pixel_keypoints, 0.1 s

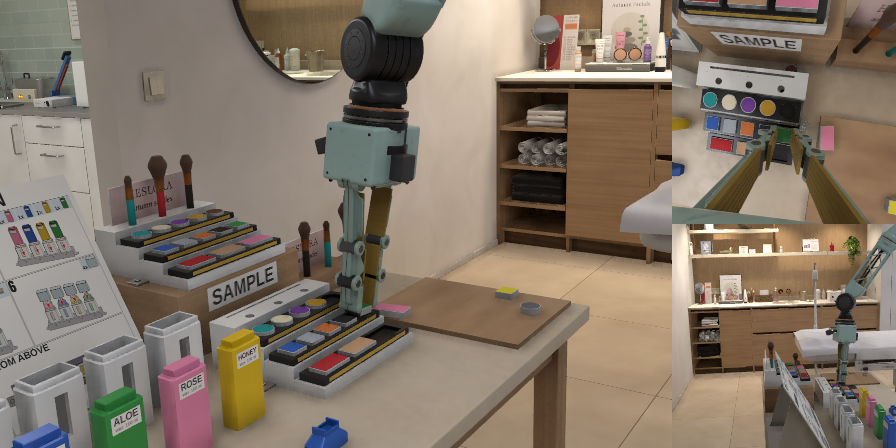R 34 97 1169, -8 97 21, 58 -13 80, 27. Camera 455, -5 -97 -25

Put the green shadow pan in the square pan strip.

R532479500517605504531598497
